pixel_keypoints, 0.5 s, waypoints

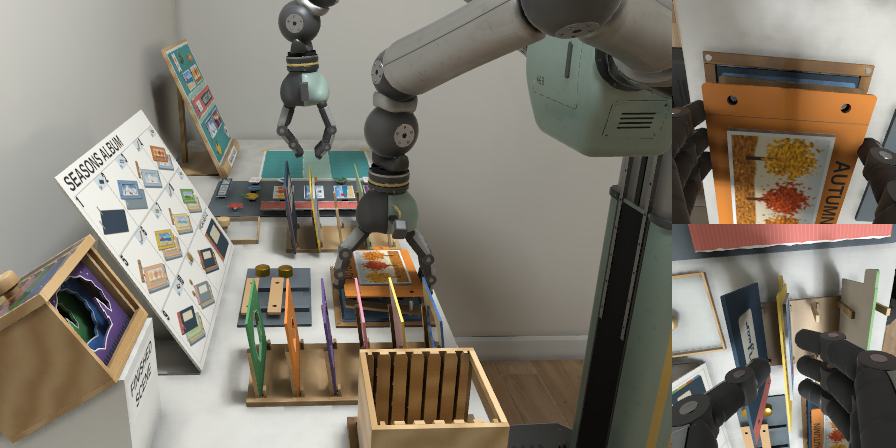R -52 -146 1245, 6 94 35, 100 -7 2, 20, tips 0 -20 145, 23 18 146, 0 18 147, -23 18 146. L 73 85 993, -2 93 36, -100 0 -6, 115, tips 0 68 145, 23 -64 146, 0 -64 146, -23 -65 147. Base. Camera 471, 1 -94 -35

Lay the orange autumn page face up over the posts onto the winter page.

R468292500461387500484385500t500500500i500500500m500500499r500500500 L550482503508590503584590503t500486503i500507502m500508501r500507502 B500500500
